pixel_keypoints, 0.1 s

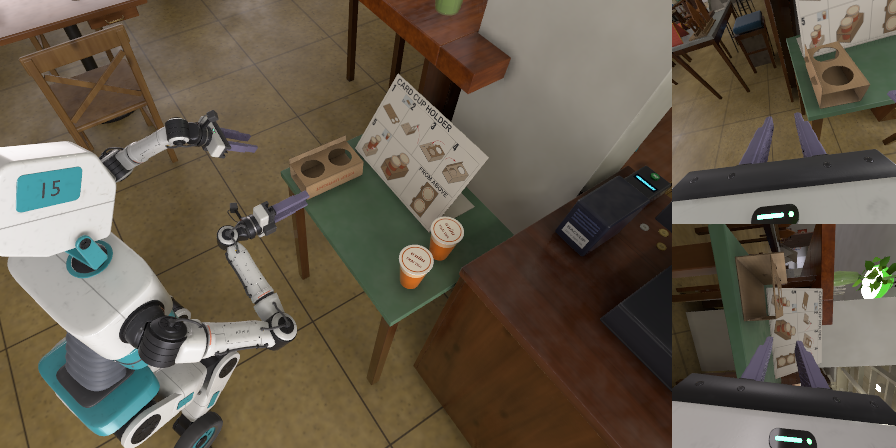R -101 -75 1386, 81 -45 37, 18 -42 -89, 41. L -280 -262 1453, 62 -2 78, 50 77 -39, 40. Base. Camera 1952, 1 -56 -83

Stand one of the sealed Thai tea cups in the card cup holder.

R439499475471482481478471471 L379362510413379510405359510 B500500500
